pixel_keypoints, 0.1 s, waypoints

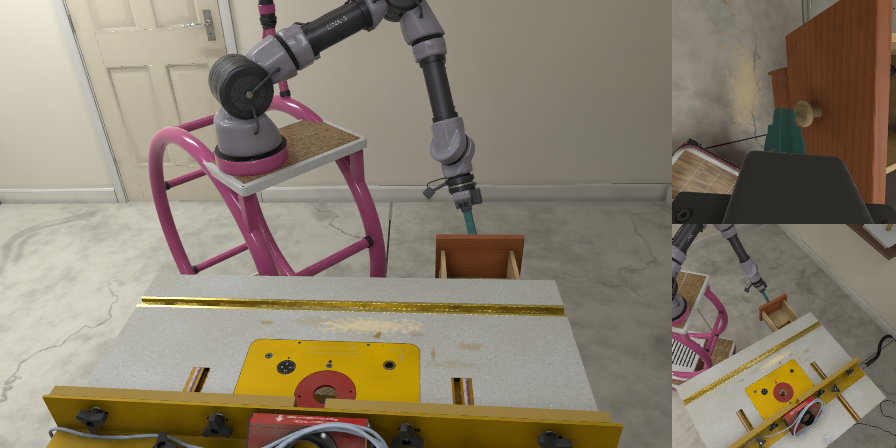R 341 52 1363, 24 97 6, -31 14 -94, 0. Camera 1587, -8 -84 -53

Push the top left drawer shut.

R626459500
